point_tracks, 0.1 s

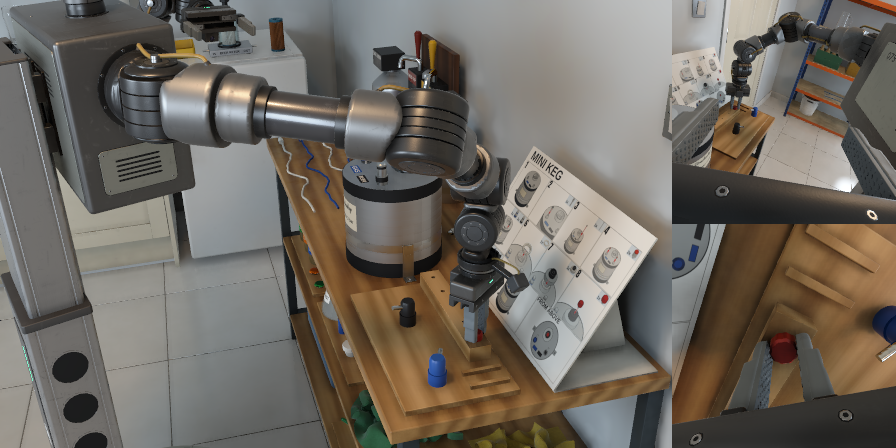R 244 185 1327, 5 89 44, -61 38 -70, 23. L -234 -405 1603, 48 47 -74, -88 20 -44, 110. Camera 833, -5 -89 -45
0: (477.0, 269.6, 1.274)
1: (480.5, 323.4, 1.342)
2: (468.7, 335.2, 1.312)
10: (204.0, 15.8, 1.692)
11: (194.5, 33.8, 1.574)
12: (252.5, 28.5, 1.632)

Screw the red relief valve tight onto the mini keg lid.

0: (477.2, 259.0, 1.266)
1: (479.9, 314.4, 1.332)
2: (469.8, 324.5, 1.306)
10: (204.0, 15.8, 1.692)
11: (194.6, 33.8, 1.574)
12: (252.5, 28.5, 1.632)
